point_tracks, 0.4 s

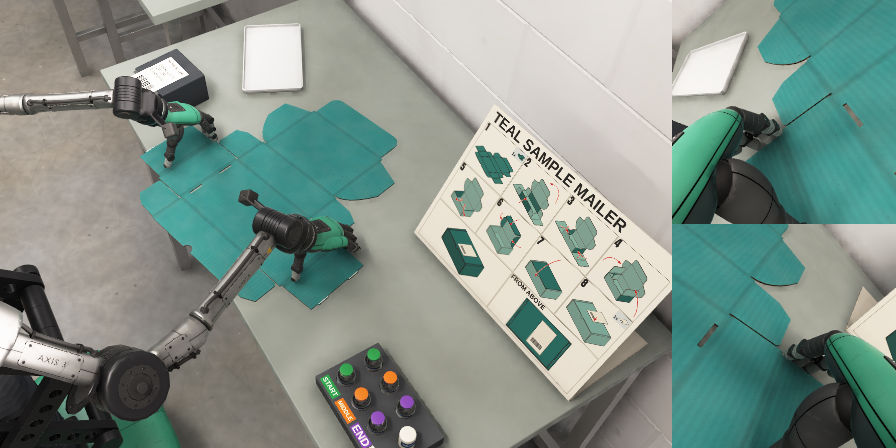R -32 64 1353, -2 63 78, 72 -53 44, 96, tips 15 -12 123, 21 106 124, 4 108 125, -12 107 122, -28 104 102. L -310 -159 1527, -3 63 78, -71 53 -46, 96, tips 15 12 123, 21 -106 124, 4 -107 125, -13 -106 121, -27 -102 103. Base. Camera 1947, -1 -61 -79
0: (318.0, 216.4, 1.260)
1: (295.3, 274.1, 1.328)
2: (340.3, 240.1, 1.379)
3: (0.015, -0.012, 0.123)
4: (0.021, 0.106, 0.124)
5: (0.004, 0.108, 0.125)
6: (-0.012, 0.107, 0.122)
7: (-0.028, 0.104, 0.102)
10: (182.1, 105.6, 1.434)
11: (167.3, 161.7, 1.500)
12: (211.1, 135.3, 1.554)
13: (0.015, 0.012, 0.123)
14: (0.021, -0.106, 0.124)
15: (0.004, -0.107, 0.125)
16: (-0.013, -0.106, 0.121)
17: (-0.027, -0.102, 0.103)
base: (0.000, 0.000, 0.000)

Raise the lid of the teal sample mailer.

0: (297.4, 236.6, 1.235)
1: (272.5, 292.1, 1.305)
2: (323.1, 261.0, 1.352)
3: (0.015, -0.013, 0.123)
5: (0.004, 0.105, 0.125)
7: (-0.029, 0.104, 0.103)
10: (180.3, 113.4, 1.422)
11: (163.8, 167.9, 1.491)
12: (211.4, 144.2, 1.539)
15: (0.004, -0.106, 0.125)
16: (-0.013, -0.107, 0.121)
17: (-0.028, -0.105, 0.102)
